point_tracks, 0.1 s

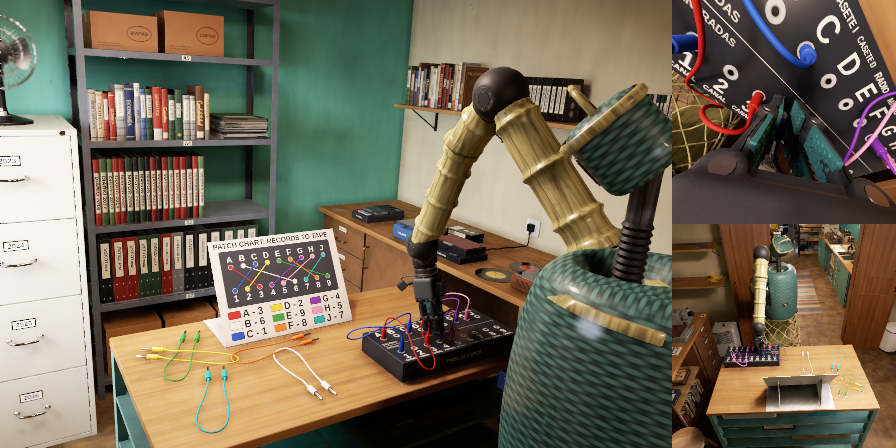R 269 283 1533, 16 98 14, 49 -20 85, 12. Camera 1575, 5 -96 -26
0: (426.8, 283.9, 1.517)
1: (430.5, 327.9, 1.519)
2: (434.6, 323.8, 1.547)

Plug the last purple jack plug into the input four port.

0: (430.0, 286.3, 1.514)
1: (431.3, 329.3, 1.528)
2: (433.7, 326.7, 1.545)
